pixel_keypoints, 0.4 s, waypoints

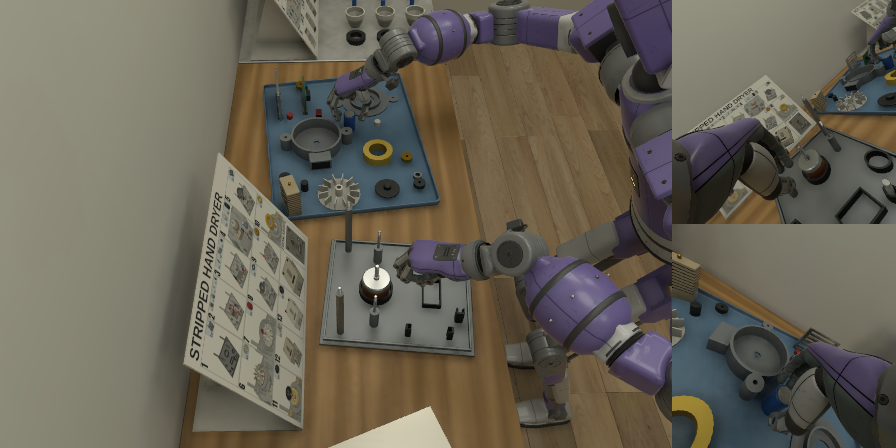R 35 -271 1476, 1 63 78, -99 -12 11, 41, tips 15 19 124, 24 75 125, 6 75 125, -10 40 66. L 145 96 1070, -23 54 81, 91 41 -1, 12, tips 15 -33 125, 23 -60 126, 6 -61 125, -10 -40 66. Base. Camera 1027, -1 -63 -78

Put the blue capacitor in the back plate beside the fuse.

R513278500522338501504336499t500510500i500490500m500489500r500500500 L603527500588585500569572500t500501500i500501499m500500500r500500500 B500500500
